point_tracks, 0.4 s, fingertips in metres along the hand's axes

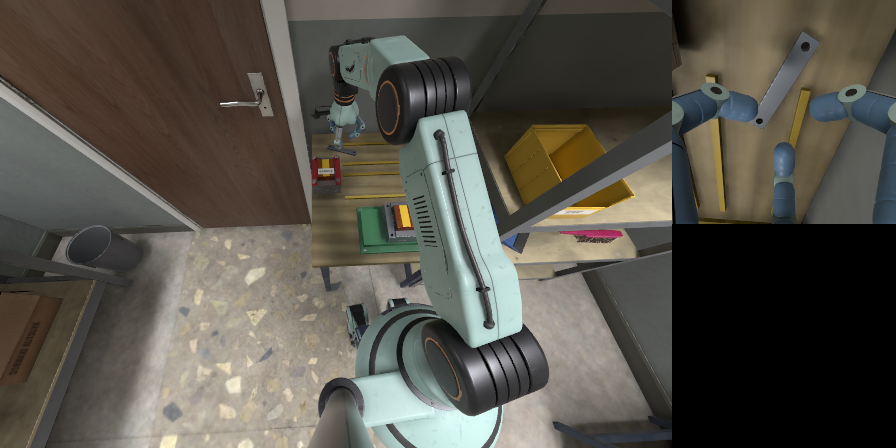R 24 -299 788, 0 42 91, 31 -86 40, 42, tips 0 -29 132, 25 14 133, -25 15 133. Base. Camera 1492, 0 -42 -91
0: (343.0, 107.6, 0.680)
1: (339.1, 144.3, 0.776)
2: (344.4, 131.8, 0.801)
3 thumb: (0.000, -0.029, 0.132)
4 index: (0.025, 0.014, 0.133)
5 middle: (-0.025, 0.015, 0.133)
base: (0.000, 0.000, 0.000)

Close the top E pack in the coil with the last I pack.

0: (342.7, 115.7, 0.705)
1: (338.9, 150.2, 0.801)
2: (344.1, 137.9, 0.826)
3 thumb: (0.000, -0.029, 0.133)
4 index: (0.025, 0.015, 0.132)
